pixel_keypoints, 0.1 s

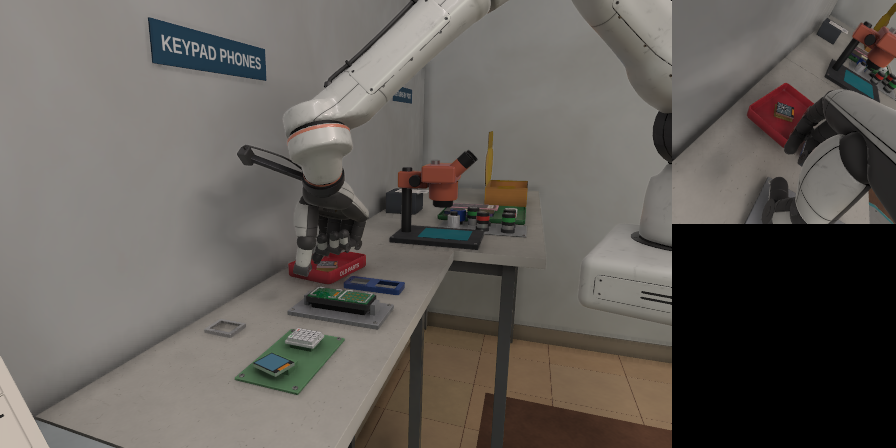R -43 82 822, -15 95 29, 30 -23 92, 21, tips 24 37 155, 24 96 156, 9 62 106, -14 57 94, -31 55 85. Base. Camera 1070, -2 -98 -21

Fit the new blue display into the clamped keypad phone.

R481481432464585437474573439t500500500i500500500m500500500r500500499l501500499 B500500500
